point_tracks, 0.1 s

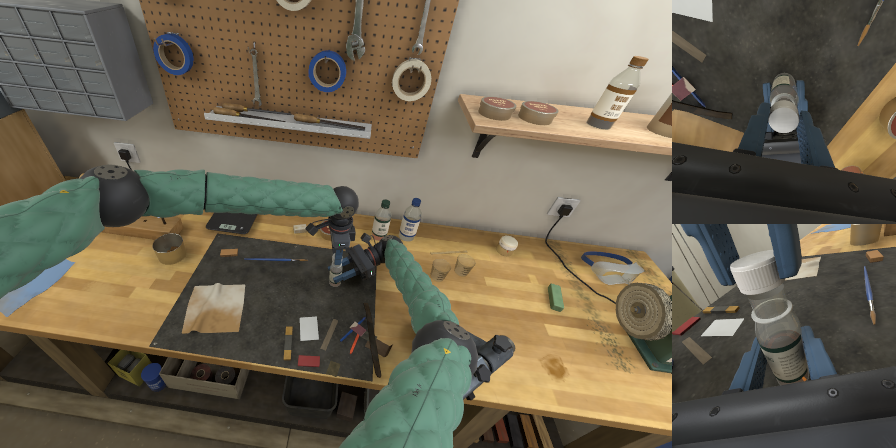R -5 162 1035, -91 38 -16, -39 -63 67, 37. L 4 100 982, -6 75 66, -10 -66 74, 31. Camera 850, 7 -75 -66
0: (366.3, 257.8, 1.055)
1: (336.9, 279.2, 1.015)
2: (330.1, 266.3, 1.054)
10: (338.9, 226.4, 0.903)
11: (335.4, 249.3, 1.001)
12: (337.1, 261.4, 0.963)

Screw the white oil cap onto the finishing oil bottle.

0: (366.3, 257.8, 1.055)
1: (336.4, 278.3, 1.018)
2: (330.5, 267.1, 1.052)
10: (339.0, 227.0, 0.906)
11: (335.6, 250.7, 1.001)
12: (337.0, 261.0, 0.969)
